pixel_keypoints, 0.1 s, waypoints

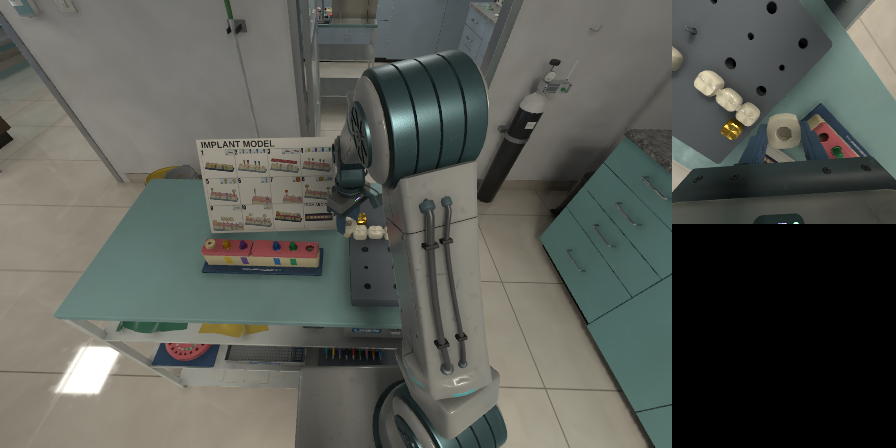R 32 0 758, 0 67 74, -67 55 -50, 41. Base. Camera 736, 0 -66 -75

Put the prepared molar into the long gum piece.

R473454499478493501474514496 B500500500
